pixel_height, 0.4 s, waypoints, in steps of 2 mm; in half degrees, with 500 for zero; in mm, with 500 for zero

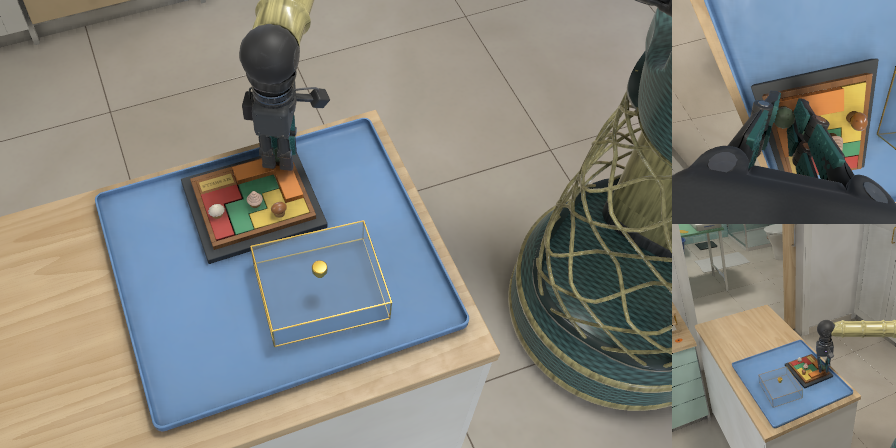R -99 1150 891, 0 100 -1, -15 -1 -99, 22. Camera 2034, 0 84 55, 100 0 0

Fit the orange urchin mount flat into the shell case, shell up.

R279155438500500500478
